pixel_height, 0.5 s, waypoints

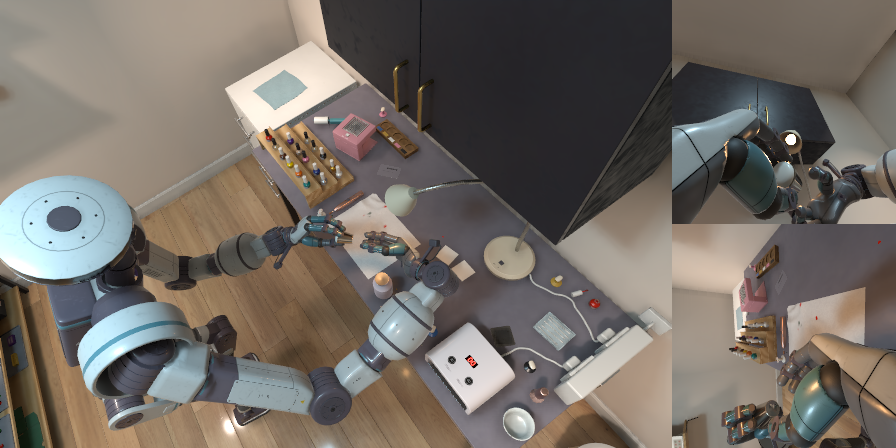R -80 1140 609, -96 -12 25, 10 70 71, 46, tips 21 25 153, 34 91 155, 9 92 155. L -172 1134 634, 96 10 -25, -15 97 -18, 34, tips 21 -31 153, 33 -85 155, 9 -85 154. Base. Camera 1339, -13 85 51, 99 16 0

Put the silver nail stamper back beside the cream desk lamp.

R362260200516493436501t500500500i500500500m500500500 L327220196510490547485t500490498i499505499m500505499 B500500500
